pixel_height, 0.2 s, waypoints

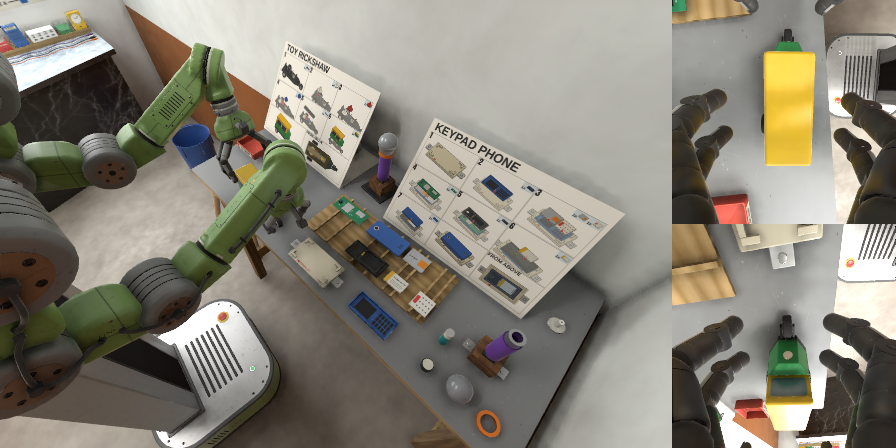R -148 642 497, -18 95 25, -80 0 -60, 67, tips 18 -42 146, 18 41 147, -18 41 147, -18 -41 147. L -235 577 614, 21 94 -27, -80 0 -60, 97, tips 18 56 146, 18 -57 146, -18 -57 146, -18 57 146. Base. Camera 721, -1 81 59, 100 1 0

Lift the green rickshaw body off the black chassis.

R282215078500500500495t500503500i500496500m500497500r500503500 L251167141500500500495t500497500i500504500m500504500r500497500 B500500500
